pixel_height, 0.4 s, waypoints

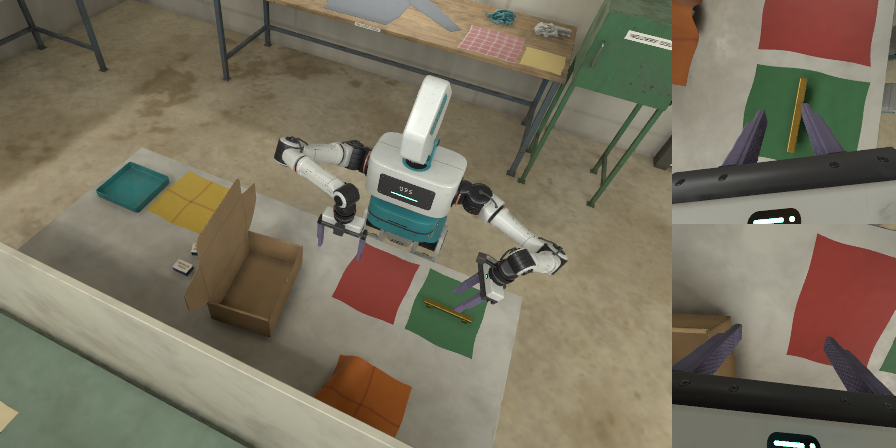R 97 1184 914, 0 100 0, 93 0 -38, 128. L 477 1195 739, -42 91 6, 13 0 99, 55. Base. Camera 1327, 5 75 65, 100 -7 0

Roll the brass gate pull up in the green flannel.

R338248143500500500500 L445300132500509500500 B500500543
